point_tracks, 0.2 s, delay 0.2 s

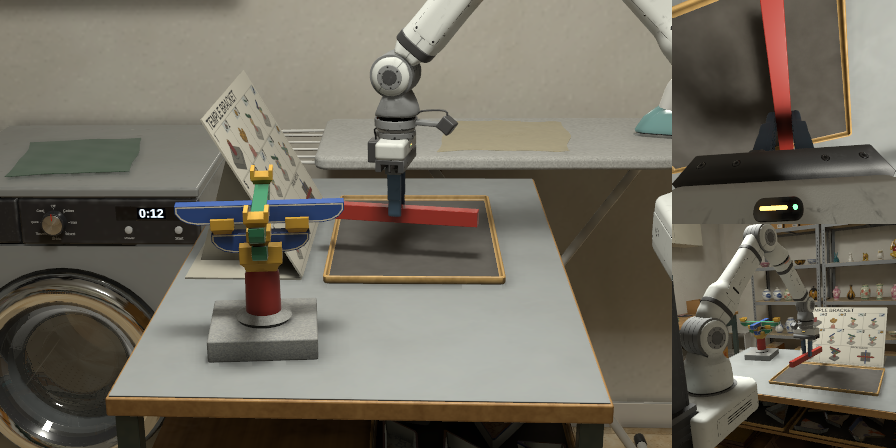R 101 -29 1862, 2 95 31, -25 31 -92, 19. Base. Camera 648, -2 -95 -31
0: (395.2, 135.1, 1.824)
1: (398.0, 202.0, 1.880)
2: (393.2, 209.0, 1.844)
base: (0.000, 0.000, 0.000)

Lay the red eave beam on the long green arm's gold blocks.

0: (369.8, 112.0, 1.742)
1: (375.9, 183.4, 1.794)
2: (365.5, 188.9, 1.766)
